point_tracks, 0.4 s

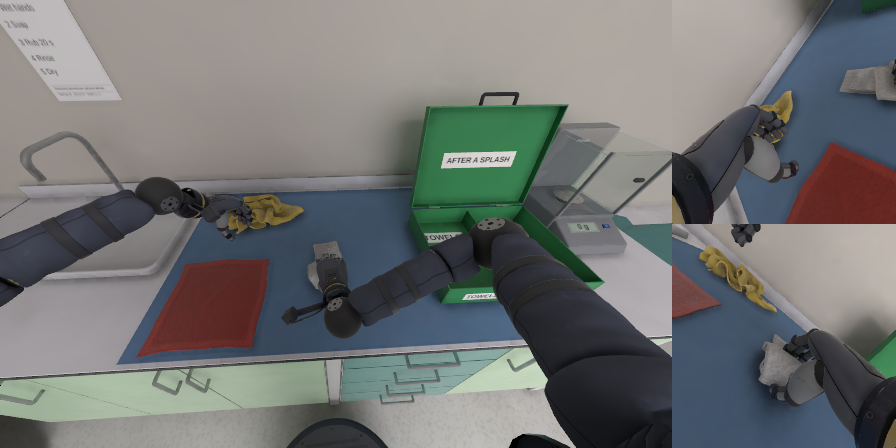R -34 153 640, -8 36 93, -16 -92 35, 44, tips 16 18 124, 21 77 125, 4 77 126, -13 77 122, -28 79 109. L -273 14 633, 4 68 73, -45 66 -60, 46, tips 15 -17 124, 21 -77 125, 4 -77 125, -12 -78 122, -28 -80 109. Base. Head -6 43. Camera 1478, 0 -73 -68
0: (324.8, 269.3, 0.529)
1: (324.9, 287.9, 0.629)
2: (321.7, 265.4, 0.651)
3: (0.016, 0.018, 0.124)
4: (0.021, 0.077, 0.125)
5: (0.004, 0.077, 0.126)
6: (-0.013, 0.077, 0.122)
7: (-0.028, 0.079, 0.109)
10: (221.1, 195.2, 0.546)
11: (230.0, 236.2, 0.613)
12: (246.4, 220.4, 0.653)
13: (0.015, -0.017, 0.124)
14: (0.021, -0.077, 0.125)
15: (0.004, -0.077, 0.125)
16: (-0.012, -0.078, 0.122)
17: (-0.028, -0.080, 0.109)
base: (0.000, 0.000, 0.000)
head: (-0.099, 0.750)

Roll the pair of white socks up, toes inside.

0: (325.3, 273.5, 0.527)
1: (323.9, 282.4, 0.637)
2: (322.5, 271.8, 0.645)
3: (0.017, 0.043, 0.118)
4: (0.021, 0.064, 0.123)
5: (0.004, 0.070, 0.124)
6: (-0.013, 0.070, 0.122)
7: (-0.028, 0.072, 0.109)
10: (221.2, 195.2, 0.546)
11: (230.1, 236.1, 0.614)
12: (246.4, 220.4, 0.653)
17: (-0.028, -0.081, 0.109)
